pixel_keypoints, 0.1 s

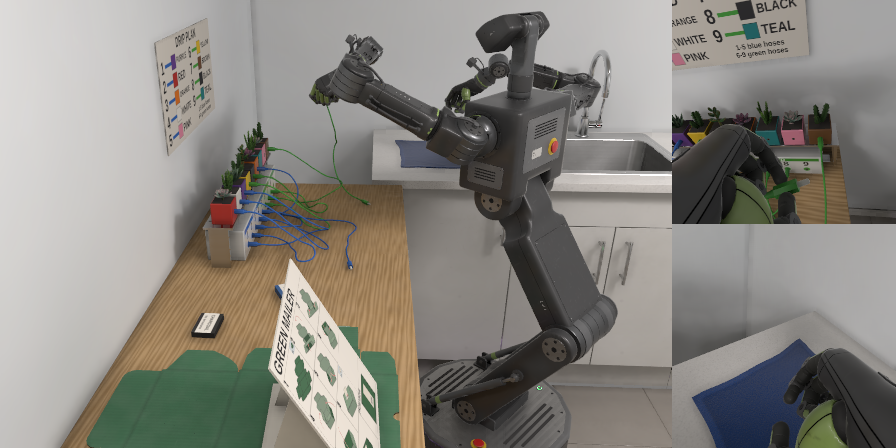R 408 -388 2232, -36 91 18, -49 -35 80, 9, tips 17 30 106, 18 64 108, 7 44 74, -10 40 66, -21 39 60. L -35 -365 1948, -14 66 74, 94 -15 31, 2, tips 18 -34 107, 19 -57 107, 6 -45 62, -10 -43 56, -22 -42 50. Base. Camera 764, -1 -91 -41

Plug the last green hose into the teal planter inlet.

R628285500618336498611332502t500500500i500500500m500500500r500500500l500500500 L489296497483344495479345496t500495498i501504498m500500500r500501500l500500500 B500500500
